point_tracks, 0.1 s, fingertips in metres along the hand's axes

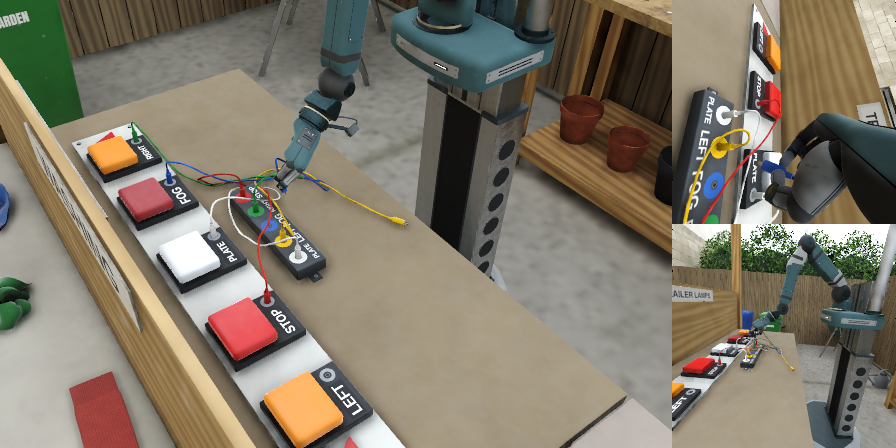R -118 -84 1367, -55 62 57, -17 58 -80, 2, tips 19 33 108, 19 55 108, 7 44 63. Base. Camera 1005, 0 -74 -67
0: (308.6, 143.1, 1.299)
1: (279.7, 179.9, 1.376)
2: (277.2, 185.6, 1.358)
3 thumb: (0.019, 0.033, 0.108)
4 index: (0.019, 0.055, 0.108)
5 middle: (0.007, 0.044, 0.063)
base: (0.000, 0.000, 0.000)

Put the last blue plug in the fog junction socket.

0: (302.6, 159.6, 1.326)
1: (268.0, 190.0, 1.398)
2: (266.7, 196.1, 1.383)
3 thumb: (0.020, 0.055, 0.093)
4 index: (0.024, 0.035, 0.093)
